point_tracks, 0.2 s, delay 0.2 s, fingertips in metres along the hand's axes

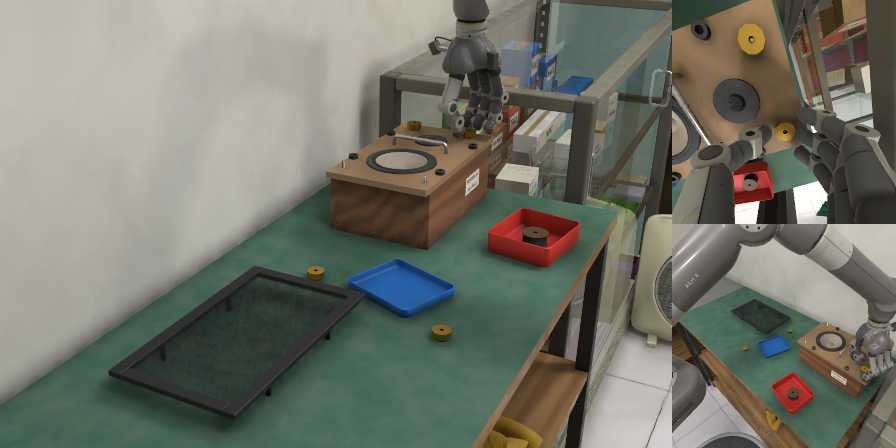R 265 -203 1728, 4 90 43, 77 -30 56, 33, tips 0 -29 176, 30 26 178, 0 27 178, -30 27 178. Base. Camera 683, -1 -91 -41
0: (469.2, 62.4, 1.676)
1: (458.4, 124.4, 1.713)
2: (476.4, 118.2, 1.743)
3 thumb: (0.000, -0.029, 0.176)
4 index: (0.030, 0.026, 0.178)
5 middle: (0.000, 0.027, 0.178)
6 ring: (-0.030, 0.027, 0.178)
base: (0.000, 0.000, 0.000)

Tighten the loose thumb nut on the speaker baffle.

0: (472.0, 62.4, 1.675)
1: (470.3, 125.7, 1.704)
2: (466.5, 116.8, 1.751)
3 thumb: (0.000, -0.028, 0.176)
